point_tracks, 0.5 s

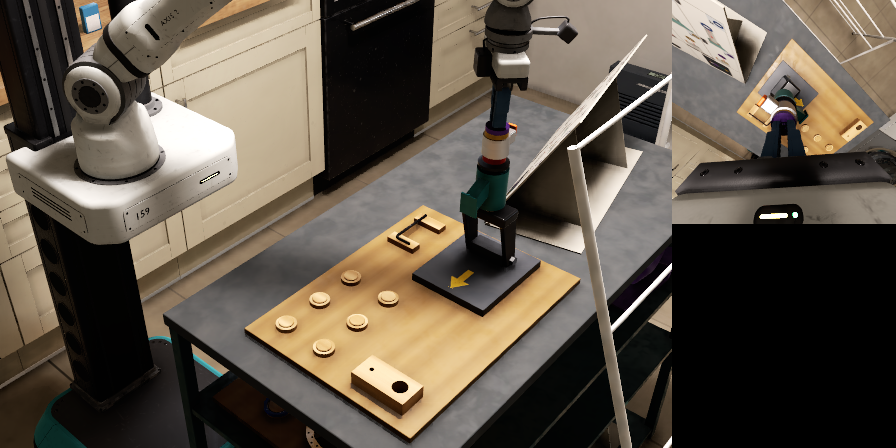R 256 -169 1351, 0 81 58, 5 58 -81, 9. Base. Camera 969, -2 -81 -58
0: (506.0, 45.1, 1.281)
1: (495.4, 111.7, 1.362)
2: (499.2, 120.4, 1.339)
base: (0.000, 0.000, 0.000)

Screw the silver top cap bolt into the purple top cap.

0: (506.1, 45.0, 1.281)
1: (493.7, 109.4, 1.369)
2: (501.2, 122.6, 1.333)
